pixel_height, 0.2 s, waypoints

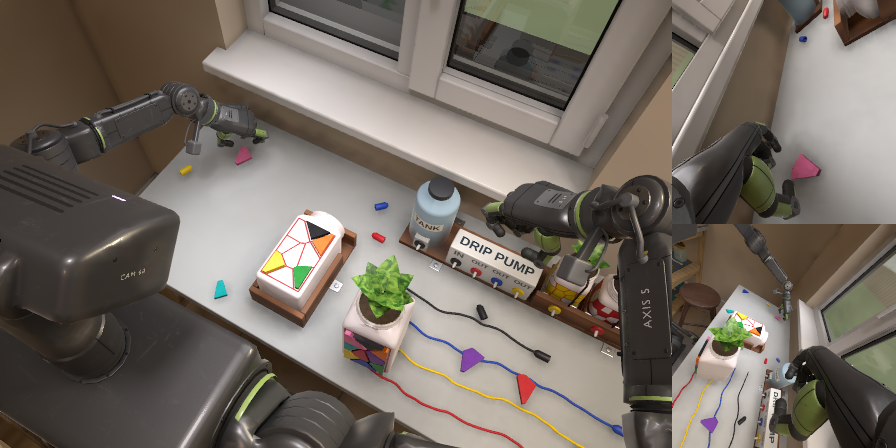R 246 667 364, -1 100 0, -68 -1 73, 17, tips 17 24 107, 17 70 108, 6 44 74, -10 40 66, -21 39 59. L -225 998 821, -4 98 21, -99 -1 -13, 27, tips 16 -18 107, 16 -76 108, 6 -43 74, -10 -40 66, -22 -39 59. Base. Camera 1032, 0 86 51, 100 0 0

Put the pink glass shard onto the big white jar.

R511245365500499500501t500500500m500500500r500500500l500500500 L244146023501500500501t500500500i500499500m500500499r500500500l500500500 B500500500
